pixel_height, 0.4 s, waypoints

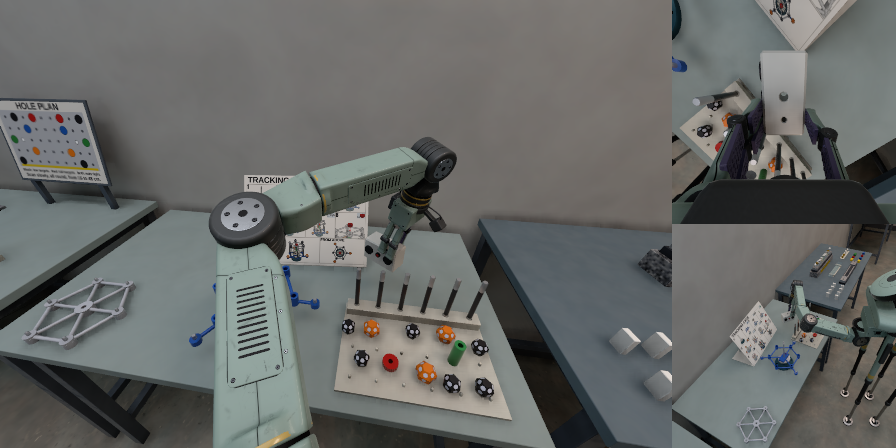R 153 404 512, -14 98 15, 71 -1 70, 52. Base. Camera 581, 0 55 83, 100 0 0

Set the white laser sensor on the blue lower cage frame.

R340226239500471500490
